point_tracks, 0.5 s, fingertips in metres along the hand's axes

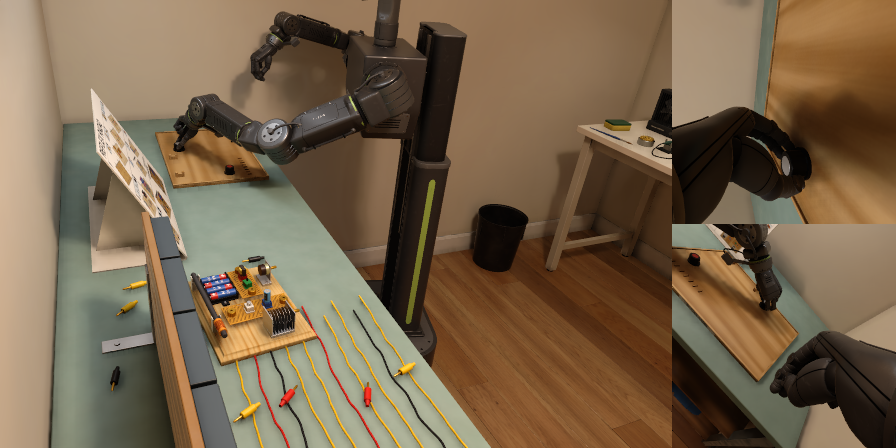R -252 -491 1881, -8 87 48, -84 20 -50, 0, tips 13 52 95, 17 35 100, 5 39 102, -8 36 49, -18 34 44. L -483 -249 1723, -63 71 31, 13 49 -86, 26, tips 13 -19 105, 20 -57 106, 6 -58 106, -8 -33 55, -18 -33 50. Base. Camera 679, 8 -87 -48
0: (261.1, 41.5, 1.823)
1: (263.4, 77.8, 1.886)
2: (258.0, 78.2, 1.876)
3 thumb: (0.013, 0.052, 0.095)
4 index: (0.017, 0.035, 0.100)
5 middle: (0.005, 0.039, 0.102)
6 ring: (-0.008, 0.036, 0.049)
7 little: (-0.018, 0.034, 0.044)
10: (200.7, 112.9, 1.687)
11: (178.4, 145.6, 1.703)
12: (180.1, 140.2, 1.743)
13 thumb: (0.013, -0.019, 0.105)
14 index: (0.020, -0.057, 0.106)
15 middle: (0.006, -0.058, 0.106)
16 ring: (-0.008, -0.033, 0.055)
17 little: (-0.018, -0.033, 0.050)
base: (0.000, 0.000, 0.000)

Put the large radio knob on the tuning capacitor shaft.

3 thumb: (0.007, 0.034, 0.105)
4 index: (0.023, 0.044, 0.102)
5 middle: (0.003, 0.047, 0.105)
6 ring: (-0.009, 0.037, 0.046)
7 little: (-0.018, 0.035, 0.042)
10: (200.7, 112.9, 1.687)
11: (178.8, 144.5, 1.711)
12: (179.8, 141.3, 1.735)
13 thumb: (0.014, -0.034, 0.101)
14 index: (0.019, -0.049, 0.104)
15 middle: (0.005, -0.050, 0.103)
16 ring: (-0.008, -0.034, 0.053)
17 little: (-0.018, -0.033, 0.049)
